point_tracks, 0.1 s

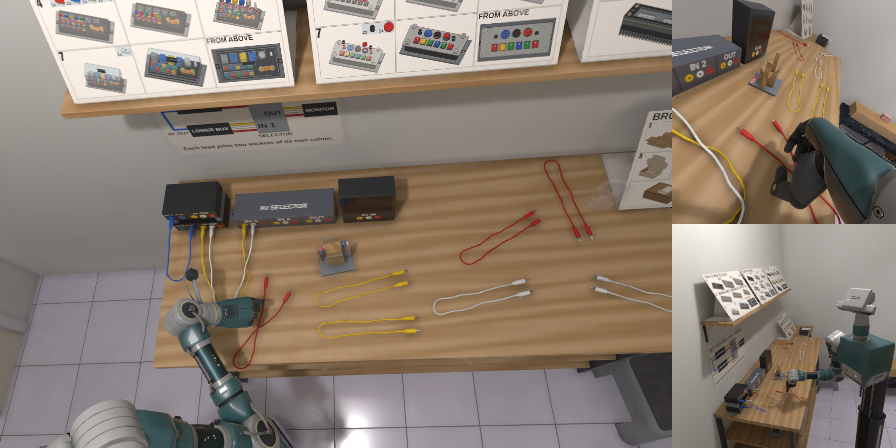R -244 227 1263, 7 19 98, 99 -14 -4, 11, tips 17 28 107, 17 65 107, 6 44 74, -10 41 66, -21 39 60. Base. Camera 1276, -10 -41 -91
0: (234.0, 304.6, 1.146)
1: (240.7, 306.0, 1.264)
2: (251.9, 304.5, 1.263)
3: (0.017, 0.028, 0.107)
4: (0.017, 0.065, 0.107)
5: (0.006, 0.044, 0.074)
6: (-0.010, 0.041, 0.066)
7: (-0.021, 0.039, 0.060)
base: (0.000, 0.000, 0.000)

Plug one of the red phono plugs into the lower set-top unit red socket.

0: (244.9, 303.5, 1.152)
1: (253.5, 303.9, 1.271)
2: (264.4, 305.2, 1.266)
6: (-0.010, 0.041, 0.065)
7: (-0.021, 0.039, 0.059)
